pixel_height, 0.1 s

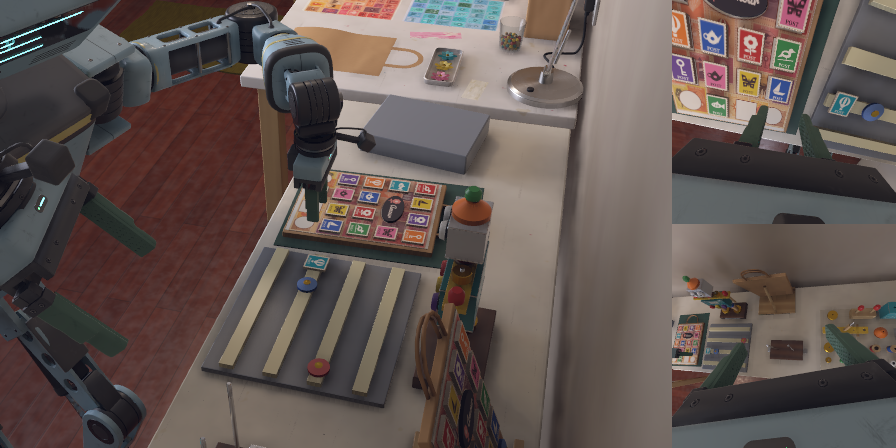R -189 499 541, 65 76 2, -3 5 -100, 110. L -40 880 1165, 0 100 1, -24 1 -97, 44. Base. Camera 951, -1 62 78, 100 1 0

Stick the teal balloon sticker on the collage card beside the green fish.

R124289452 L315223070500500500500
